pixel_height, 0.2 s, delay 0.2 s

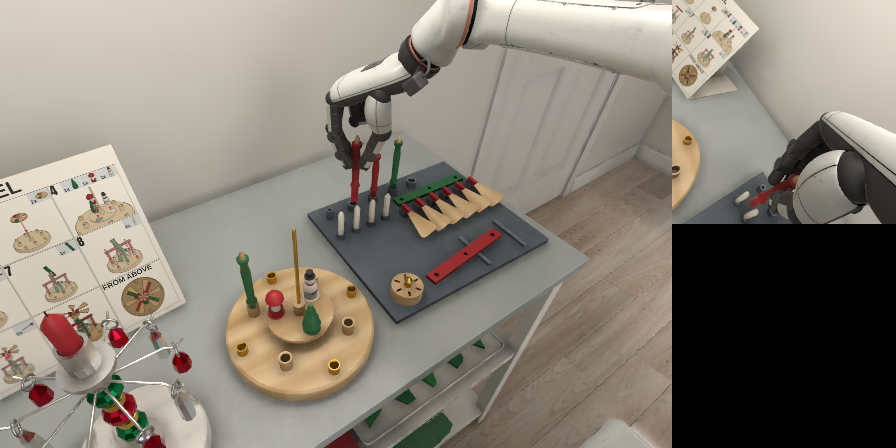R 40 426 629, 0 100 1, -86 -1 50, 5, tips 21 52 176, 34 77 178, 9 80 178, -14 61 79, -31 59 72. Base. Camera 644, 1 68 73, 100 -1 0

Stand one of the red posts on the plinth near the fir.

R360188223499486500495t500508498i499497499m500495498r500500499l501499500 B500500500
